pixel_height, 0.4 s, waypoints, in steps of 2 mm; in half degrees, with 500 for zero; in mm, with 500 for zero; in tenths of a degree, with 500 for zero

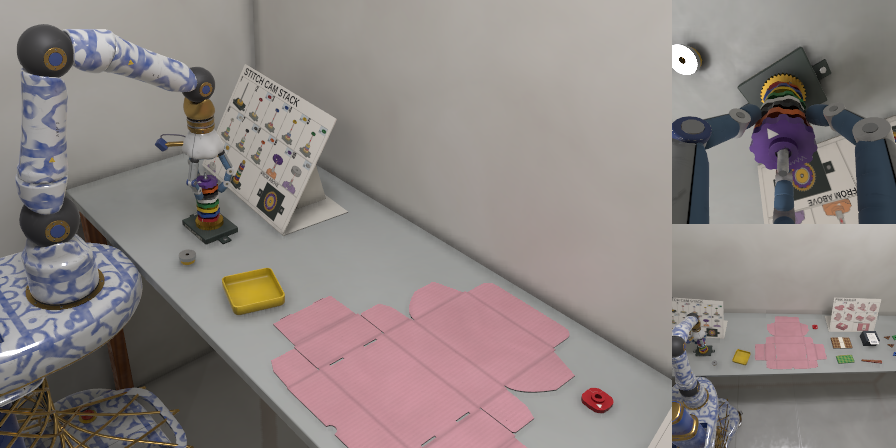R -285 826 1437, 0 100 0, 36 0 93, 48, tips 0 -32 147, 27 16 147, -28 16 146. Base. Camera 1719, 1 54 84, 100 -2 0

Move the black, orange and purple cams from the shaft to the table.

R204173464500500500485t500507498i492495497m508495498
